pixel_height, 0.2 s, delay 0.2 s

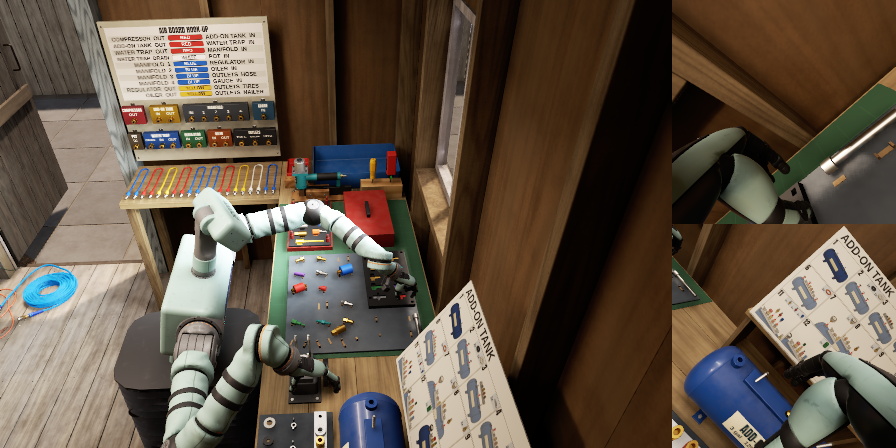R -73 1000 709, 0 100 0, 100 0 5, 81, tips 13 -10 103, 18 89 104, 3 90 105. L 211 1258 1250, -2 100 3, -98 -1 -19, 21, tips 12 -16 104, 13 -63 106, 6 -36 62. Base. Camera 1359, -1 60 80, 100 2 0

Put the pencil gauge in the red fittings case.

R313386359500500500500t500500500i500500500 L417313066499516499499t500501500i500500500m500500500 B500500500
